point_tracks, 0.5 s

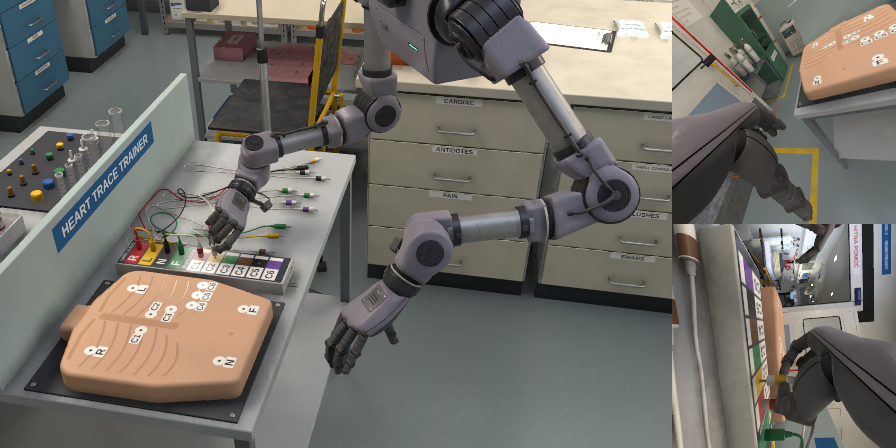R -277 54 1675, -66 75 0, 31 26 -91, 1, tips 15 34 108, 22 55 109, 5 45 62, -12 43 56, -28 41 51. L 46 213 1302, 1 83 56, 92 -22 32, 96, tips 15 12 123, 26 -105 124, 5 -106 125, -16 -106 122, -40 -102 103. Base. Camera 1044, -1 -83 -56
0: (245.7, 206.9, 1.676)
1: (209.1, 246.2, 1.685)
2: (210.6, 249.0, 1.665)
3: (0.015, 0.034, 0.108)
4: (0.022, 0.055, 0.109)
5: (0.005, 0.045, 0.062)
6: (-0.012, 0.043, 0.056)
7: (-0.028, 0.041, 0.051)
10: (362.8, 292.3, 1.235)
11: (392.1, 337.5, 1.320)
12: (330.7, 355.8, 1.283)
13: (0.015, 0.012, 0.123)
14: (0.026, -0.105, 0.124)
15: (0.005, -0.106, 0.125)
16: (-0.016, -0.106, 0.122)
17: (-0.040, -0.102, 0.103)
base: (0.000, 0.000, 0.000)

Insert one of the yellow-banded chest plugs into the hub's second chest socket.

0: (246.7, 206.9, 1.677)
1: (210.2, 246.2, 1.685)
2: (211.6, 248.9, 1.667)
3: (0.020, 0.048, 0.101)
4: (0.021, 0.043, 0.101)
6: (-0.012, 0.043, 0.055)
7: (-0.028, 0.040, 0.051)
10: (363.0, 292.3, 1.235)
11: (392.4, 337.5, 1.320)
12: (330.9, 355.9, 1.283)
